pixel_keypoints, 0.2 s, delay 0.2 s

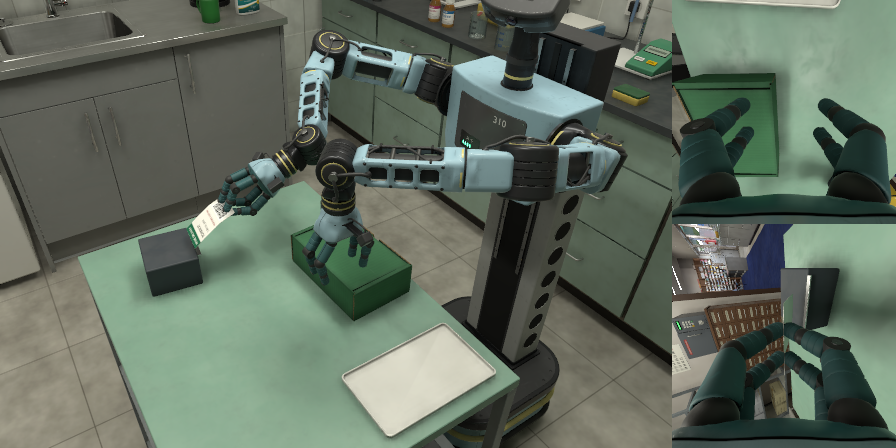R -231 -41 1206, -81 59 -5, 40 61 69, 0, tips 19 -6 130, 19 6 130, -19 6 130, -19 -6 131. L 5 77 1072, 1 80 60, -83 34 -45, 70, tips 19 43 131, 19 -43 131, -19 -44 132, -19 43 131. Base. Camera 850, 0 -80 -60

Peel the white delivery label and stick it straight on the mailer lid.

R490423492444470487448479488t500509496i500487493m500487494r500515493 L501482500483571501520547499t500500500i500500500m500500500r500500500 B500500500
